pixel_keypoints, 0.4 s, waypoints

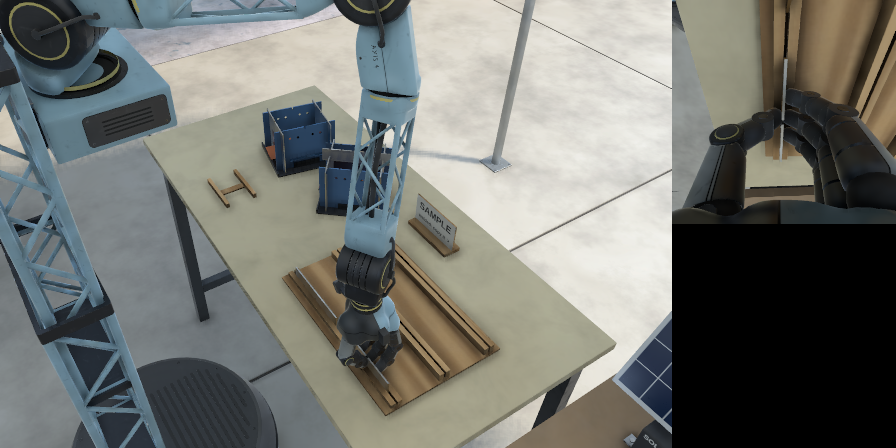R 64 270 1258, 5 71 70, 85 -40 35, 0, tips 0 -13 175, 30 7 178, 0 7 178, -30 8 177. Camera 1940, 0 -74 -67

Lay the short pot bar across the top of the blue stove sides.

R530600466526661468534654468t500524487i500488495m500487494r500491496
